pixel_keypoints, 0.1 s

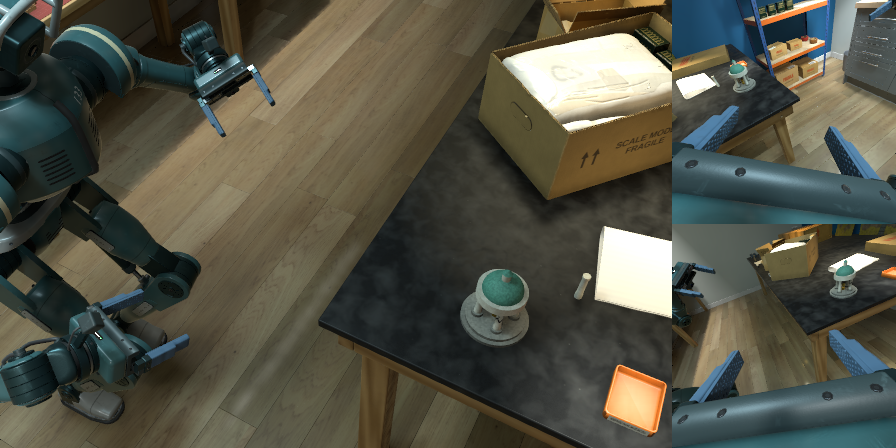R -282 151 1064, 65 -29 70, 72 54 -45, 110. L -187 -225 1388, 51 83 -24, -85 53 3, 110. Base. Camera 1141, 0 -67 -75

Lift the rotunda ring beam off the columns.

B502497503
